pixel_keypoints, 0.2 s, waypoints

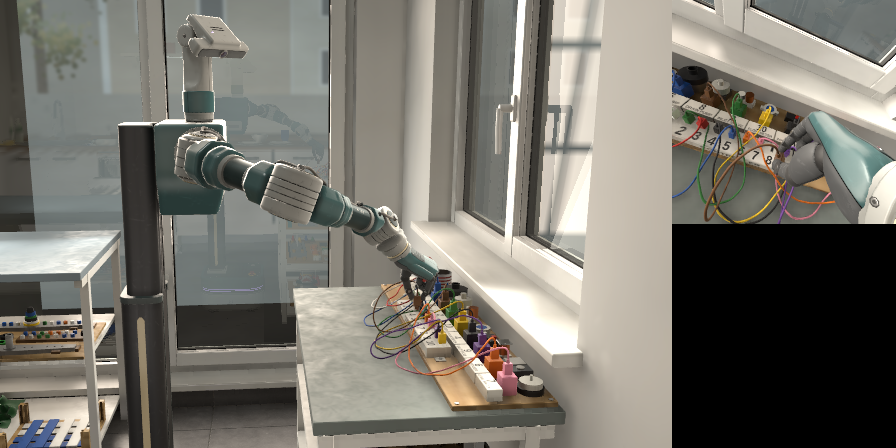R 197 170 1654, -1 88 48, 100 1 1, 5, tips 16 31 124, 16 57 126, 6 45 62, -10 43 56, -22 42 51. Base. Camera 1434, 1 -98 -20

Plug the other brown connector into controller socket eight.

R601546500593605506600604507t502522492i504478491m500500500r500500500l501499500 B500500500
